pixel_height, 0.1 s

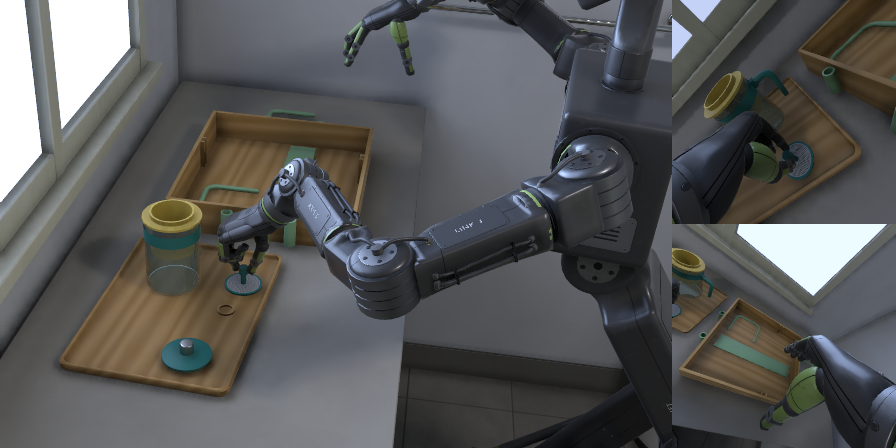R 124 684 1668, 0 100 0, -96 0 27, 96, tips 15 -12 123, 21 106 124, 4 106 125, -13 107 122, -28 104 102. L -102 944 1361, 0 100 1, 97 0 -26, 4, tips 15 -33 125, 16 -60 126, 6 -43 74, -10 -41 66, -21 -39 60. Camera 991, 3 53 85, 100 -6 0

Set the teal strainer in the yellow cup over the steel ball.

R378063307 L243264048500500500496t501488496i502511496m500500497r500500497l500500497
